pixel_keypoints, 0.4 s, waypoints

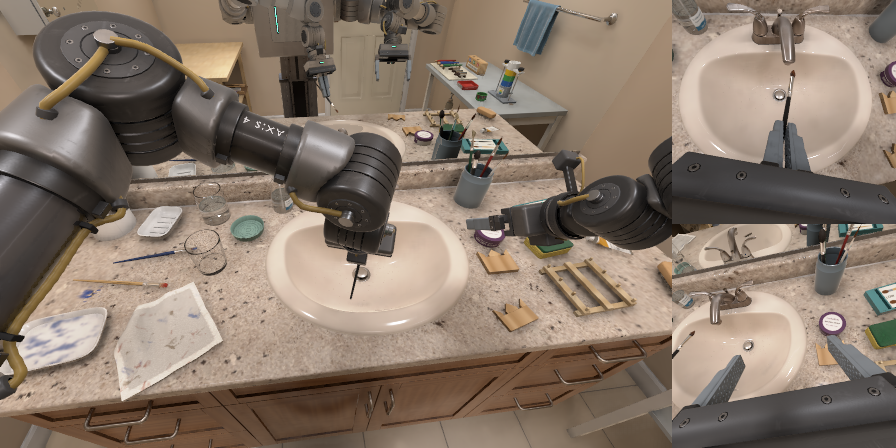R 319 -9 562, -16 2 99, 98 -15 16, 110. L 53 44 579, 12 23 97, 98 15 -16, 5. Base. Head -5 44. Camera 1463, 0 -71 -70

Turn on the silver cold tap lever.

R696473570630488559659471548 L517543614525555593516553591
